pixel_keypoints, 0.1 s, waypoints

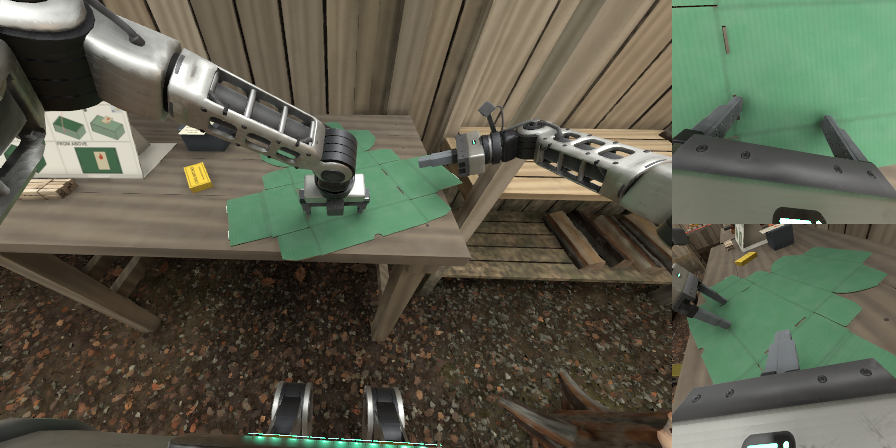R 218 -154 556, -87 8 48, 29 -71 64, 0. L -4 -35 524, -1 30 95, 100 -3 2, 110. Base. Head 3 48. Camera 1207, 0 -66 -75

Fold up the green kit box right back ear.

R625371565580387635586382629 L439396551477432550422447529 B500500500 E500499
